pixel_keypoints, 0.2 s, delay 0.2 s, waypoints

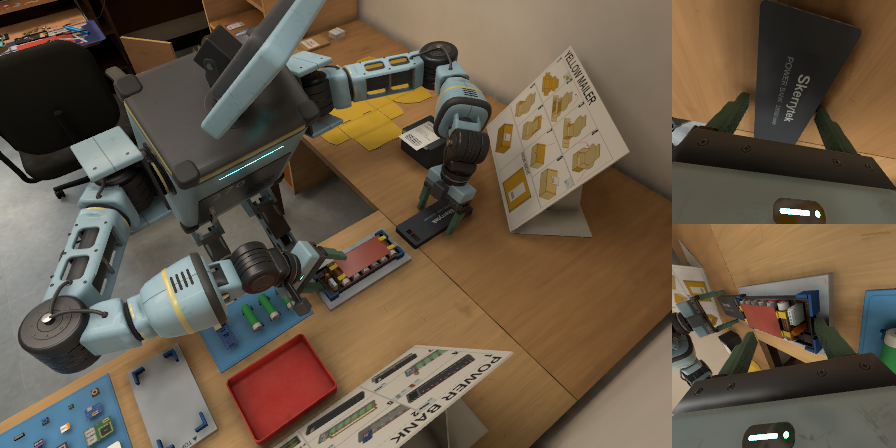R -15 103 888, 62 12 78, -55 78 31, 80. L 250 -18 1028, -17 73 67, 57 63 -53, 92. Base. Camera 802, -4 -64 -77

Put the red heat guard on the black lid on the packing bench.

R454566499505544502481592499 L614420474 B500500500
